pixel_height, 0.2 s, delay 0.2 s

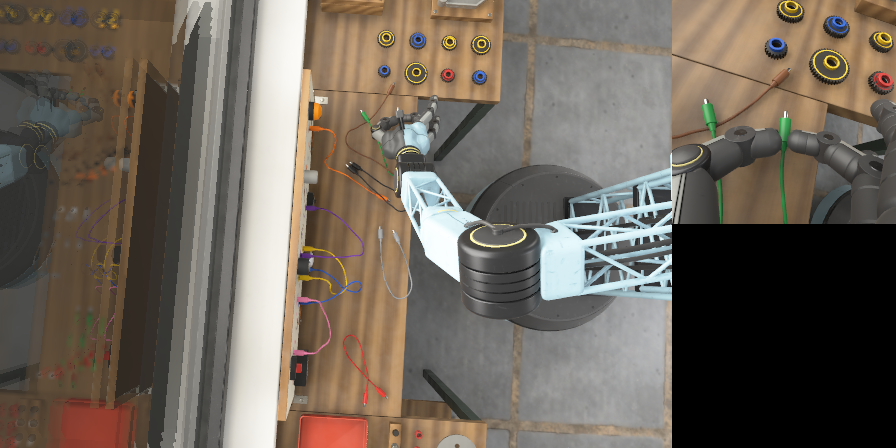R 173 1432 402, -3 71 71, 98 -11 16, 4, tips 0 -14 157, 30 94 176, 0 13 161, -30 96 176. Base. Camera 1467, 1 100 9, 100 -1 0

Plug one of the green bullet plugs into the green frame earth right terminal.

R397118044501492501496t500507496i500500500m500486491r500499500 B500500500
